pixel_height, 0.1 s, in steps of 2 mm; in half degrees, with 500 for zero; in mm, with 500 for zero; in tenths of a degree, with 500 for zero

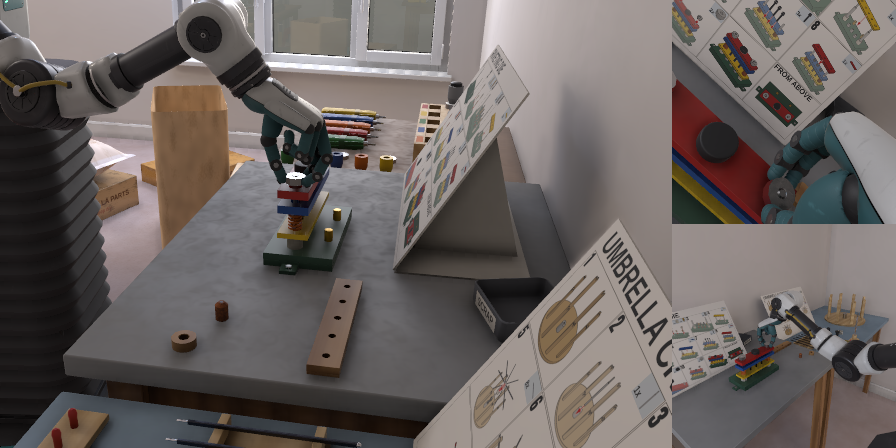R -48 303 869, 0 100 0, 100 0 2, 19, tips 15 30 124, 24 63 125, 6 64 126, -9 41 57, -22 41 52. Base. Camera 1232, 1 40 92, 100 -3 0

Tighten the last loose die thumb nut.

R294174465500542500485t503528489i498487496m500483493r499502499l500500499 B500500500
